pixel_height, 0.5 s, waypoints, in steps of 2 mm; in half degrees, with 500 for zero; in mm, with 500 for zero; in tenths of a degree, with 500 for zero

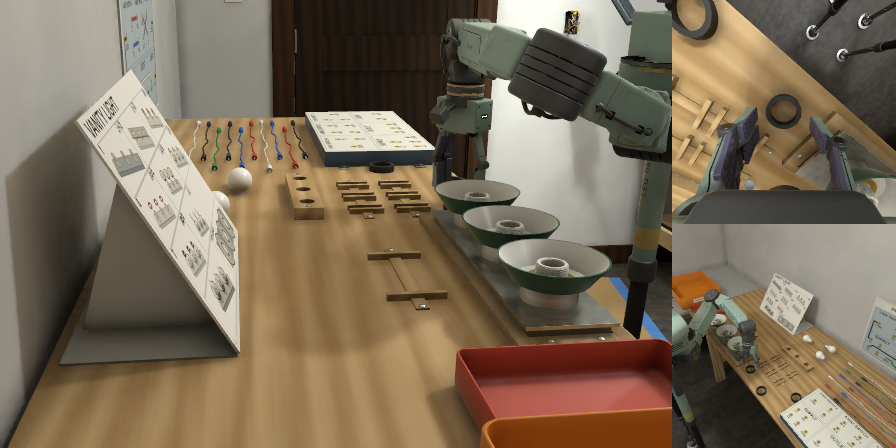R 224 348 1318, 0 100 0, 71 0 -70, 66. Base. Camera 1253, 0 31 95, 100 -1 0

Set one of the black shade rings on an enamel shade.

R458198435501501500500 B500500500
